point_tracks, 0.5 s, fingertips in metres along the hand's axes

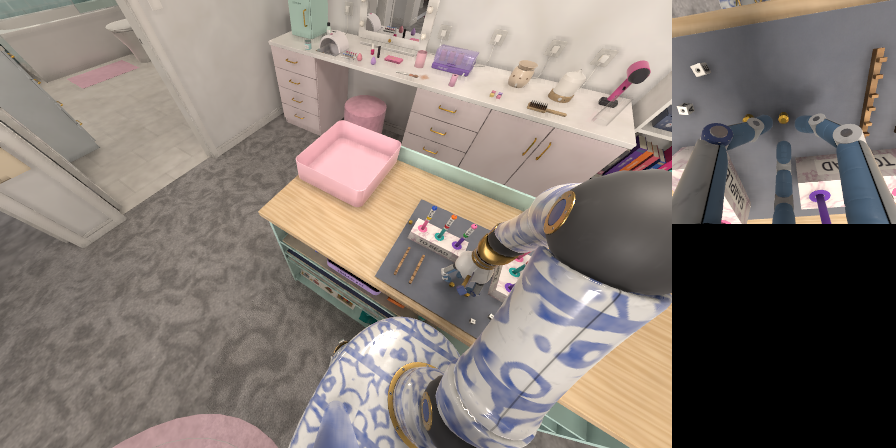R 369 172 682, 1 56 83, -31 -79 53, 29, tips 0 -23 147, 19 12 146, -19 11 146. Base. Camera 716, 0 -56 -83
0: (476.3, 263.2, 0.583)
1: (460.8, 286.8, 0.670)
2: (451.3, 272.1, 0.695)
3 thumb: (0.000, -0.023, 0.147)
4 index: (0.019, 0.012, 0.146)
5 middle: (-0.019, 0.011, 0.146)
base: (0.000, 0.000, 0.000)

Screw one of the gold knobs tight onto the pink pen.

0: (471.1, 267.1, 0.605)
1: (456.7, 289.4, 0.692)
2: (447.7, 275.1, 0.718)
3 thumb: (0.000, -0.023, 0.146)
4 index: (0.019, 0.011, 0.146)
